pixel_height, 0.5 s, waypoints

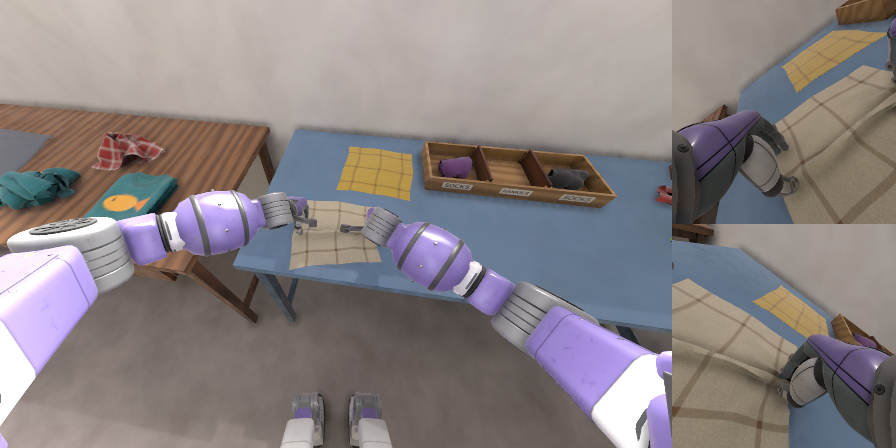R 108 587 390, 0 100 3, 23 -3 97, 0, tips 15 45 122, 21 57 125, 4 56 124, -13 53 122. L -107 569 414, 0 100 2, -11 2 -99, 43, tips 15 -20 124, 21 -77 125, 4 -79 125, -13 -77 122. Base. Head 0 54. Camera 600, 0 81 59, 100 0 0

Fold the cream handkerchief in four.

R369233009499500500500t503516493i499488495m500496498r500500500 L302227017500497500498t500501500i500502500m500504500r500501500 B500500500 E495499
